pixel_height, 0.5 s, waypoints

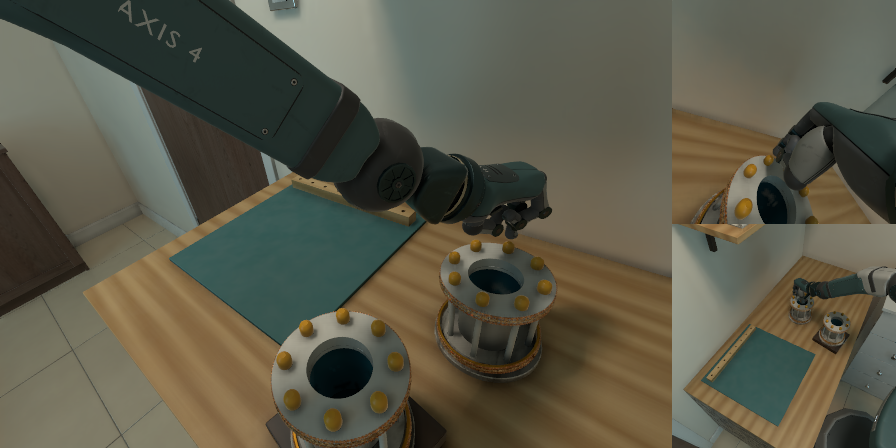R 183 274 339, 33 93 18, 90 -37 24, 0, tips 21 44 80, 18 48 124, 6 44 74. Base. Camera 425, -7 57 82, 99 13 0

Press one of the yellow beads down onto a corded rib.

R509239140t500500500i500498500m500500500 B500500500
